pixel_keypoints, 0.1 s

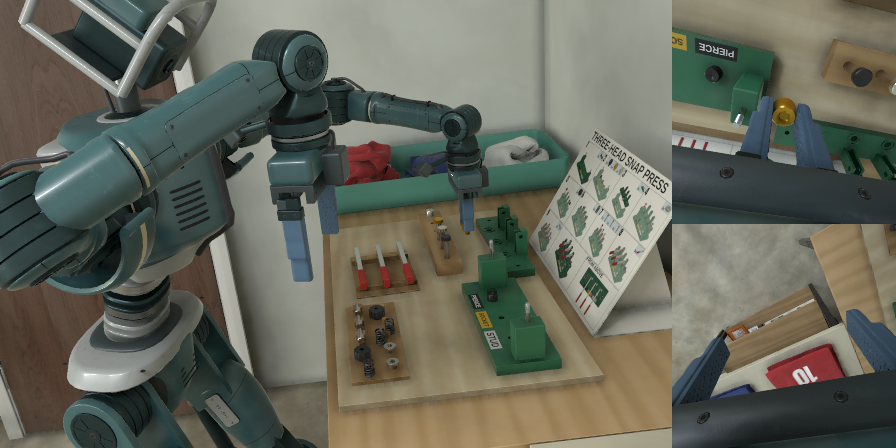R -22 24 789, 12 91 39, 23 -41 88, 110. L 266 -3 1412, 12 91 39, -3 -38 92, 21. Base. Camera 735, -12 -91 -39

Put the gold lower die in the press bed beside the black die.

L636428465637511459639517472 B500500500
